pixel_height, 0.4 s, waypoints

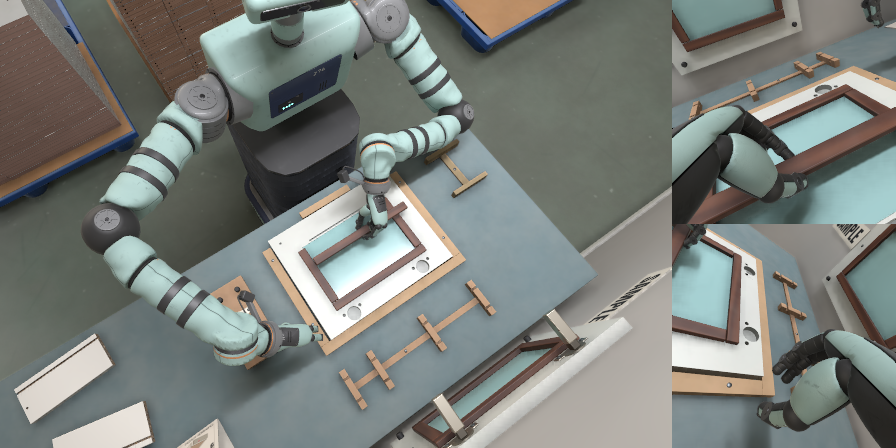R -73 918 87, 0 100 9, 100 0 -3, 31, tips 13 18 104, 20 61 106, 5 61 106. L 69 969 333, -40 87 -28, -56 1 83, 9, tips 12 -23 104, 13 -51 105, 6 -37 53. Base. Camera 1027, 0 94 34, 100 0 0

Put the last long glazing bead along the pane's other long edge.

R300332110500500500501t500500500i500500500m500500499 L343217050501501500491t501487497i502513495m500500500 B500500500
